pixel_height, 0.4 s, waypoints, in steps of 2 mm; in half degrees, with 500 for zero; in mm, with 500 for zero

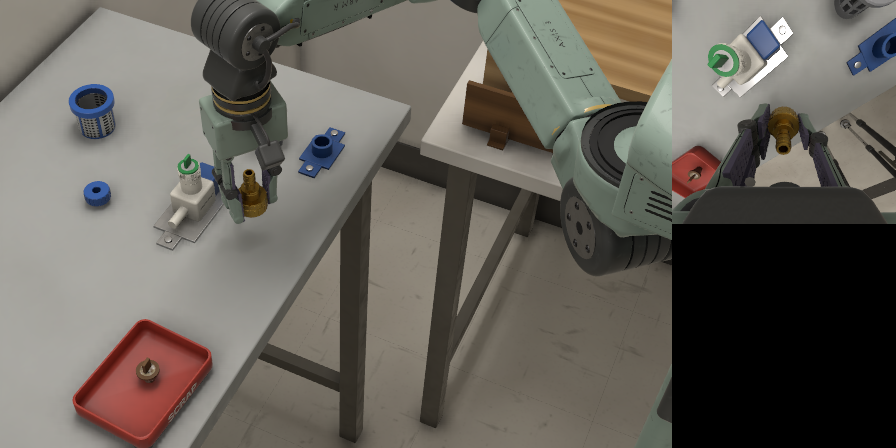R -101 901 851, 0 100 -1, 90 0 44, 35. Camera 1820, 0 75 67, 100 0 0

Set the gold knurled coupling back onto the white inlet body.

R231153488500466500465
